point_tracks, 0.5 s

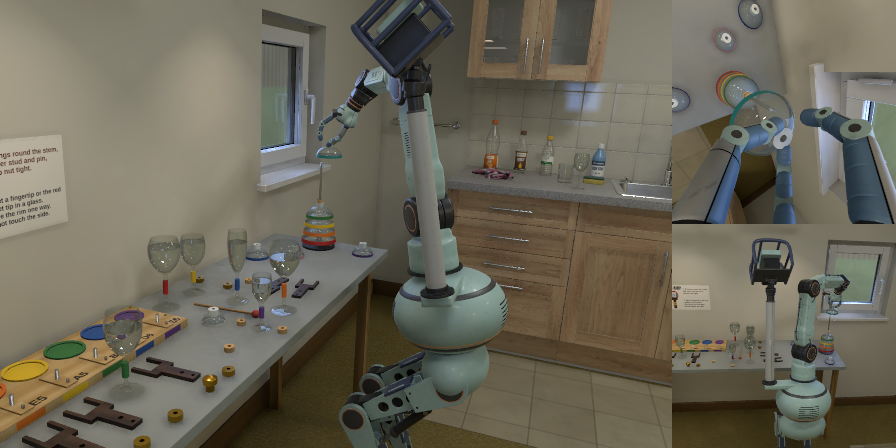R -27 -296 2038, -56 75 36, -35 -61 71, 30, tips 0 -9 147, 25 14 147, -27 16 147. Base. Camera 611, 4 -97 -24
0: (346.3, 113.5, 1.995)
1: (329.7, 144.2, 2.020)
2: (325.0, 137.3, 2.055)
3: (0.000, -0.009, 0.147)
4: (0.025, 0.014, 0.147)
5: (-0.027, 0.016, 0.147)
base: (0.000, 0.000, 0.000)

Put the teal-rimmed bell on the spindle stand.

0: (344.1, 124.7, 2.020)
1: (327.0, 153.6, 2.053)
2: (324.1, 148.7, 2.078)
3: (0.000, -0.005, 0.146)
5: (-0.020, 0.011, 0.145)
